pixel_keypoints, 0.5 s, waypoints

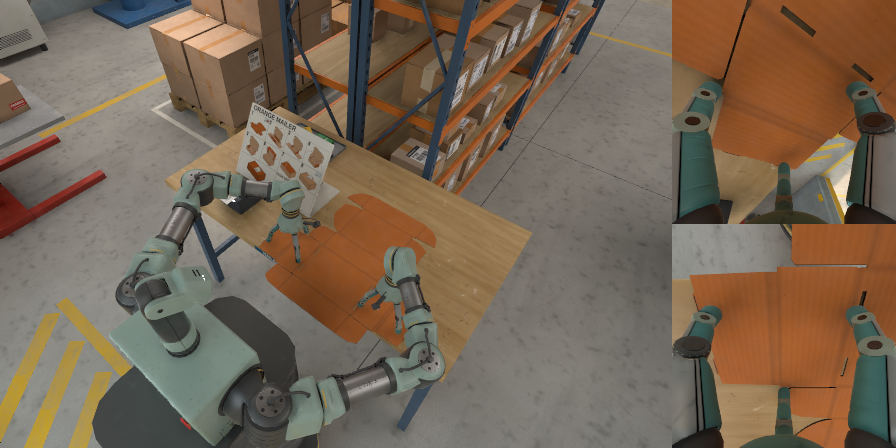R 161 269 1256, -7 70 71, -37 -68 63, 142, tips 0 -82 147, 71 41 147, -71 41 146. L -162 68 1420, -7 70 71, 37 68 -63, 142, tips 0 82 147, 71 -41 147, -71 -41 147. Base. Camera 1952, 1 -64 -76

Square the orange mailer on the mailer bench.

R551598491557664491534600492t500500500m503499501 L450498491457557491444509492i497502501 B500500500
